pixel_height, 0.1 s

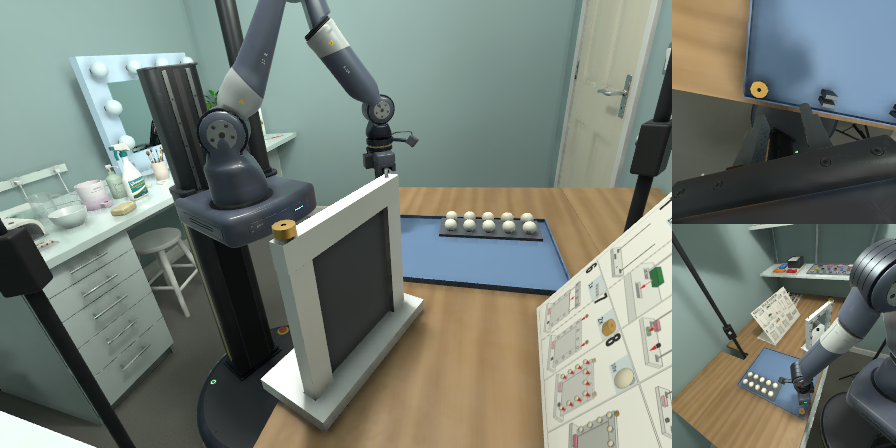R 88 344 902, -1 100 -1, 16 0 -99, 38. Base. Camera 454, -5 43 90, 99 12 0

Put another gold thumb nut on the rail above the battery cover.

R383195092501481499500 B500500500
